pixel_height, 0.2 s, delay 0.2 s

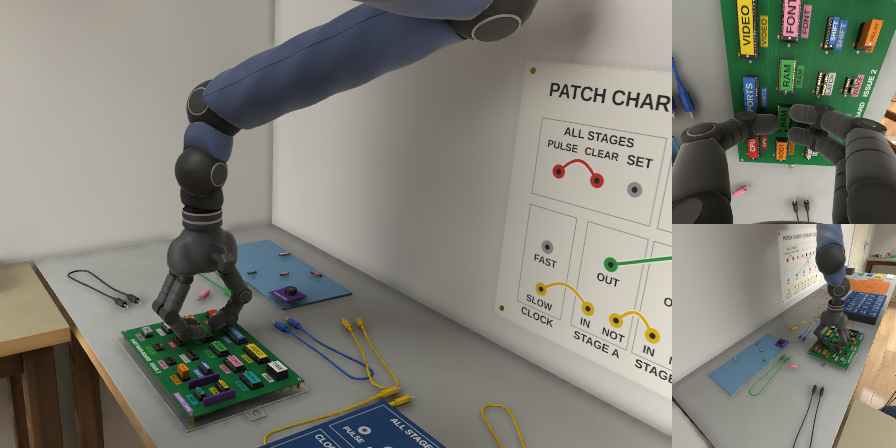R -190 478 928, 0 100 0, -82 0 -58, 11, tips 0 -18 157, 15 16 159, -15 16 159. Camera 507, 1 30 95, 100 -4 0

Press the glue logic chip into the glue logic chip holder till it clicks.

R212309046500534500502t500499501i500501501m500501501
